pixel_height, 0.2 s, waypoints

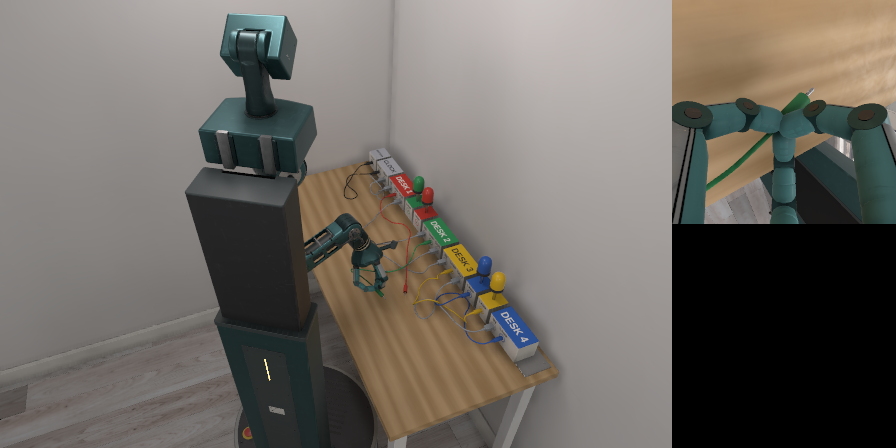R 79 1206 1035, 26 85 -46, -34 -36 -87, 0, tips 0 -10 137, 4 2 134, -9 5 138. Base. Camera 1287, -3 67 74, 100 4 0

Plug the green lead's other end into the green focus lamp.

R370273087506478502511t500520483i482489481m524486475 B500500500
